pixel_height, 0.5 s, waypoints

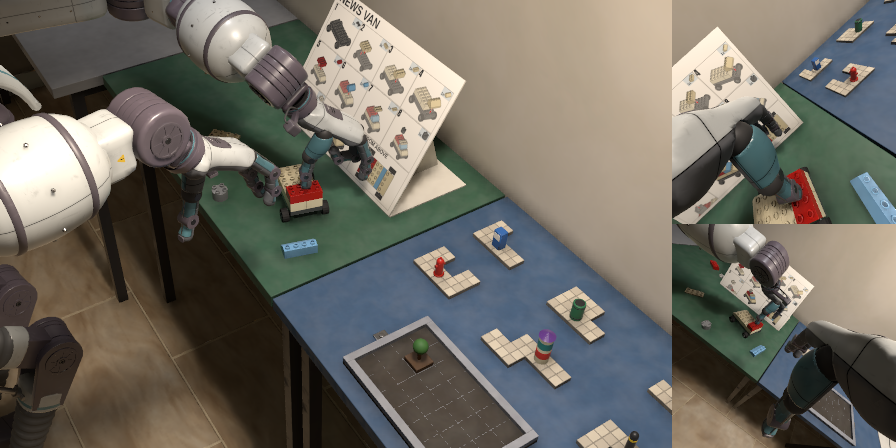R -155 857 966, 0 100 0, 75 0 66, 119, tips 21 -14 152, 30 130 154, 6 130 155. L 17 1018 1249, -5 100 -1, -95 -5 -31, 64, tips 20 1 153, 21 -113 155, 9 -54 93. Camera 1103, 1 67 74, 100 -2 0

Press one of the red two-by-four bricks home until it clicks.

R226210246500500500500t500500500i500500500 L333166105501500494490t504490502i500500500m500500500
